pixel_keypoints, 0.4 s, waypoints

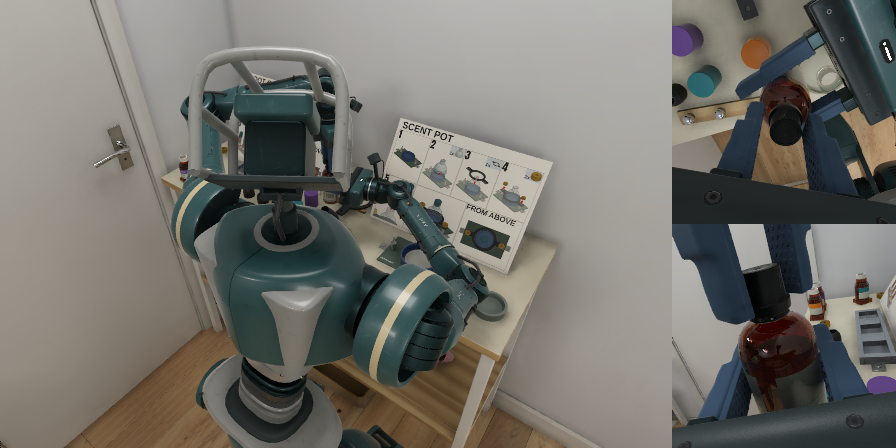R -33 -119 1190, -93 -23 29, 37 -61 70, 44. L -16 -156 1151, 3 78 63, 39 57 -72, 31. Base. Camera 855, -2 -77 -64

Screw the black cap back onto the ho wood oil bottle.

R529446500483440502490423497 L491343501500413504486403497 B500500500
